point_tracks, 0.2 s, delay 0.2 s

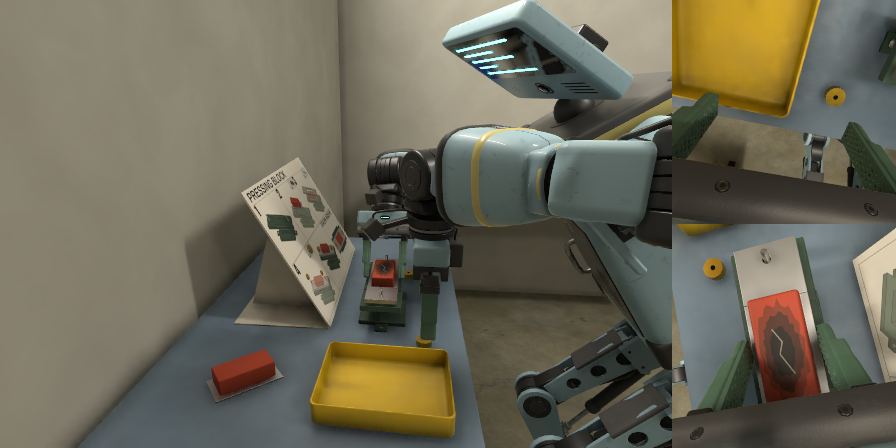R 96 96 838, -6 97 -22, -98 -2 19, 57. L 138 130 636, 3 95 30, 18 -30 94, 110. Base. Camera 1229, -3 -95 -30
0: (385.1, 213.0, 0.865)
1: (402.6, 272.0, 0.831)
2: (363.7, 270.5, 0.845)
10: (429.6, 233.6, 0.600)
11: (425.4, 289.4, 0.697)
12: (427.4, 331.9, 0.575)
base: (0.000, 0.000, 0.000)

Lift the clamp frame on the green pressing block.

0: (385.1, 200.4, 0.857)
1: (400.0, 259.4, 0.824)
2: (366.3, 258.3, 0.836)
10: (429.6, 233.6, 0.600)
11: (425.3, 289.4, 0.697)
12: (427.5, 331.9, 0.575)
